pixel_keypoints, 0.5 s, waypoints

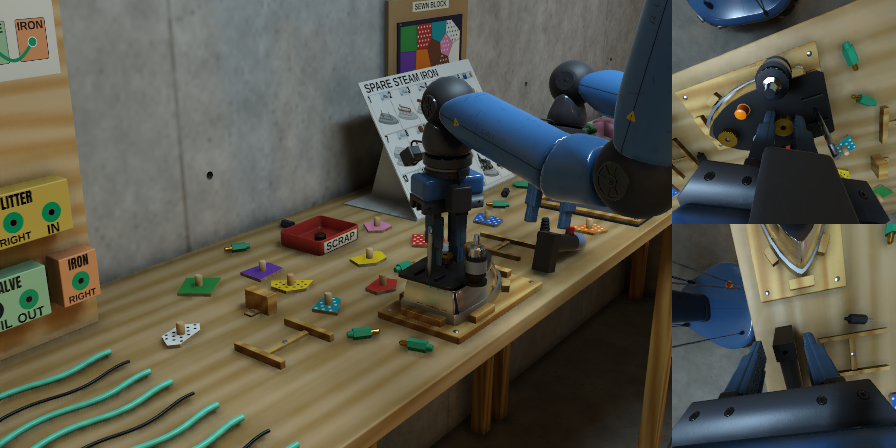R 351 -9 1357, -15 98 12, -76 -20 62, 48. L 161 44 1205, 2 95 32, -94 13 -33, 24. Base. Camera 536, -2 -94 -33

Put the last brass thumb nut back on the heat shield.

R722383500727496501692484499 L609431501596550503618545500 B500500500
